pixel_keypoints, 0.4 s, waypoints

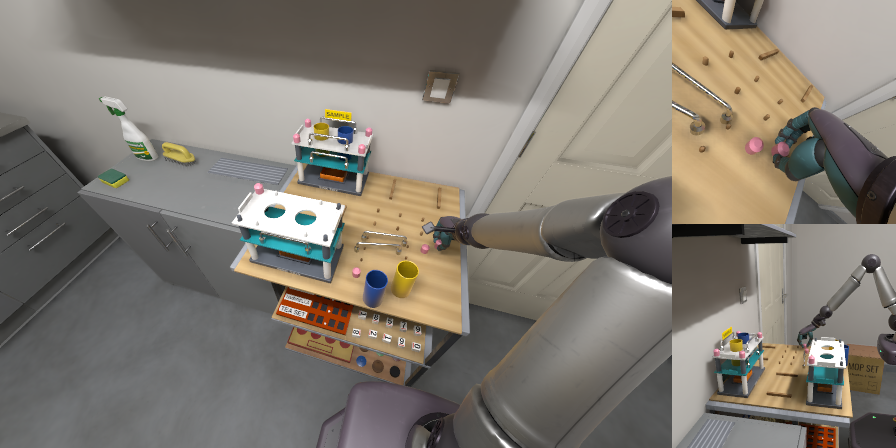R 314 59 803, 0 64 77, 11 -76 63, 13, tips 16 33 123, 24 60 125, 6 61 125, -10 40 62, -21 39 56. Base. Camera 1517, 0 -66 -75

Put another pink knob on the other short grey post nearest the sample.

R595457418584506432584499423t500509497i499495498m501495498r500501496l500500497
